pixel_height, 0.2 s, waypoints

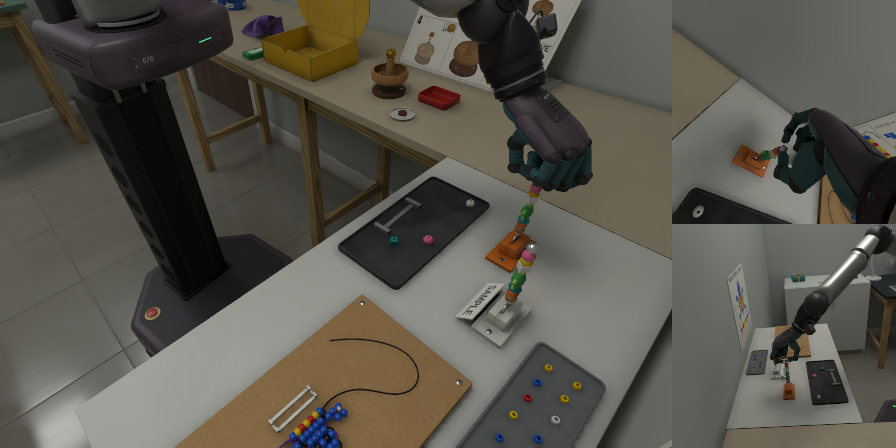R 264 342 432, 0 100 0, 68 0 -73, 5, tips 16 32 106, 21 61 107, 6 44 70, -10 41 62, -21 40 56. Camera 477, -3 68 73, 100 4 0

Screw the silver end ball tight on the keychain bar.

R536186136500500500497t491502500i507496500m500500500r500500499l500500500
